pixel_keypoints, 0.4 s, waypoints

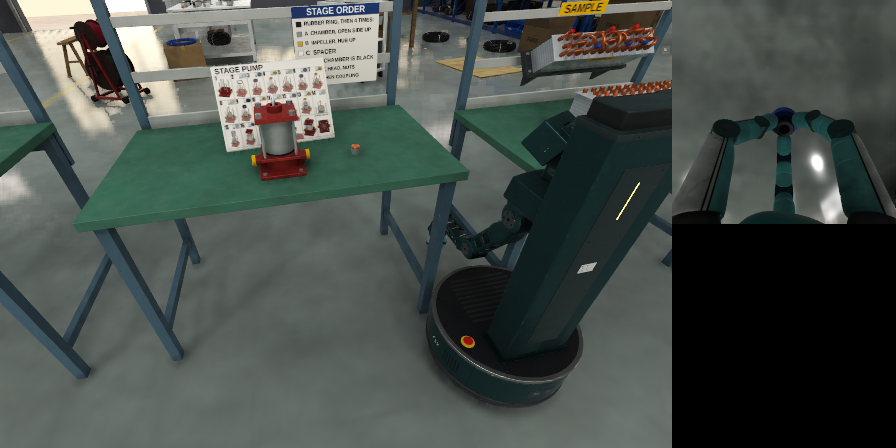R 542 117 1841, 3 79 62, 3 62 -79, 22, tips 0 -17 152, 18 10 153, -17 10 153. Base. Camera 1328, -3 -79 -62

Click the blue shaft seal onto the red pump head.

R603483465598507463599512470t500512494i483490490m517490490 B500500500
